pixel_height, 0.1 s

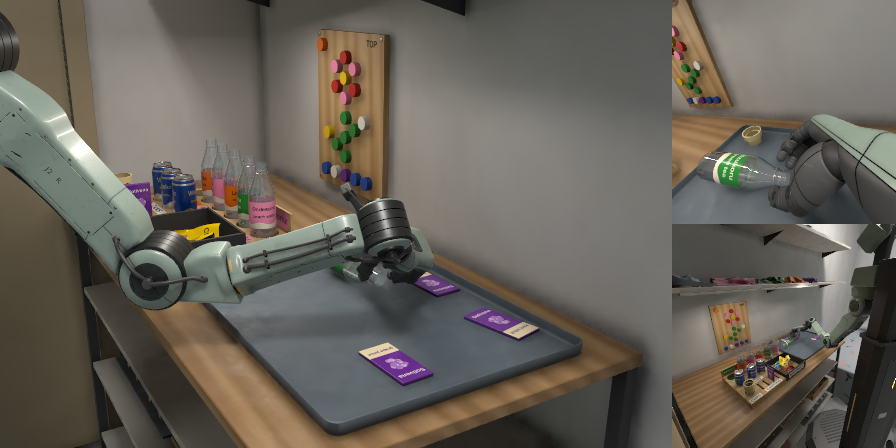R 74 475 1203, -39 71 58, 83 0 55, 37, tips 19 28 148, 30 85 149, 8 84 150, -13 48 80. Base. Camera 523, 0 31 95, 100 0 0

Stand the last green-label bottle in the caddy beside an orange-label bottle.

R378274038500500500494t500503500i500497500m500495500r500500499 B500500500
